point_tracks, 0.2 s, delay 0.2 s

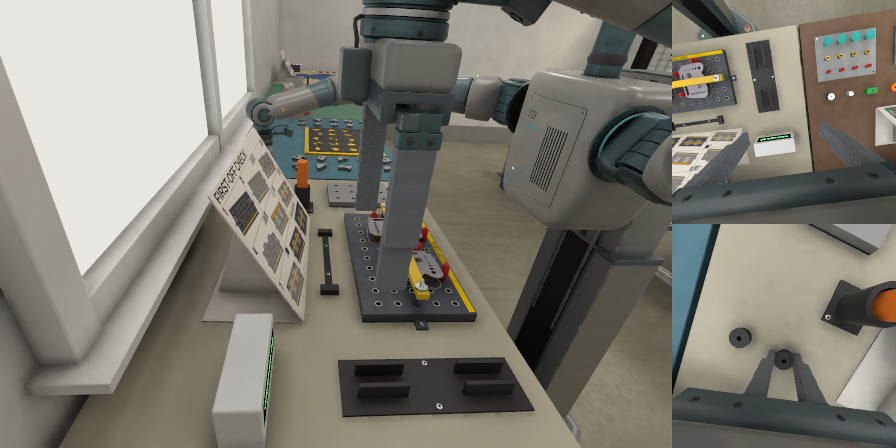R -232 -98 1146, -5 87 49, 33 48 -81, 33. L 40 7 343, -6 87 49, 7 49 -87, 128. Base. Camera 485, 6 -87 -49
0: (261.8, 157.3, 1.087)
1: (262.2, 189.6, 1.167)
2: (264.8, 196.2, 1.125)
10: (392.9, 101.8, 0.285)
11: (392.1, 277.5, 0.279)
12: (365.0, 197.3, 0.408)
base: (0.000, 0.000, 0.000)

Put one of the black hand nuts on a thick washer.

0: (261.2, 150.5, 1.076)
1: (262.5, 185.5, 1.143)
2: (263.5, 188.0, 1.127)
10: (393.0, 102.0, 0.285)
11: (392.1, 277.9, 0.279)
12: (365.0, 197.5, 0.407)
